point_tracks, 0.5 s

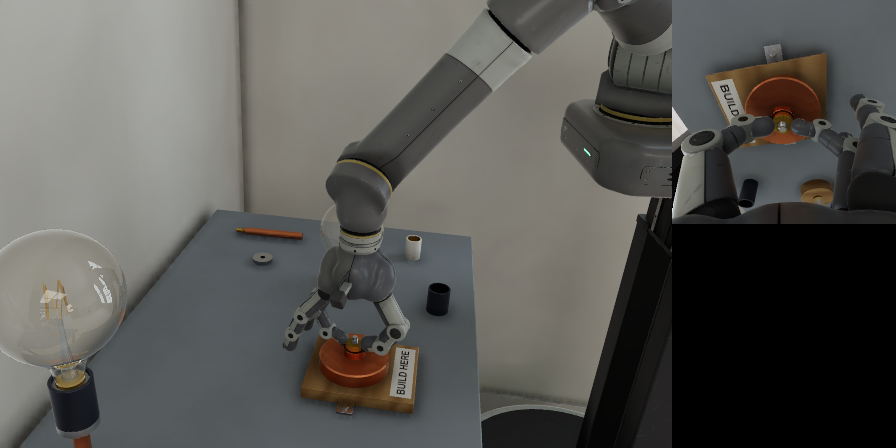R 28 188 984, -4 90 44, -93 -19 33, 19, tips 0 -24 157, 30 95 176, 0 19 160, -30 94 176. Base. Camera 656, 4 -90 -44
0: (356.6, 277.2, 0.931)
1: (364.6, 346.8, 0.977)
2: (341.0, 340.4, 0.990)
3: (0.000, -0.024, 0.157)
4: (0.030, 0.095, 0.176)
5: (0.000, 0.019, 0.160)
6: (-0.030, 0.094, 0.176)
base: (0.000, 0.000, 0.000)

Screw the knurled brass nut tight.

0: (357.8, 277.7, 0.933)
1: (354.7, 348.4, 0.975)
2: (352.6, 338.9, 0.997)
3: (0.000, -0.012, 0.152)
4: (0.030, 0.094, 0.176)
5: (0.000, 0.000, 0.149)
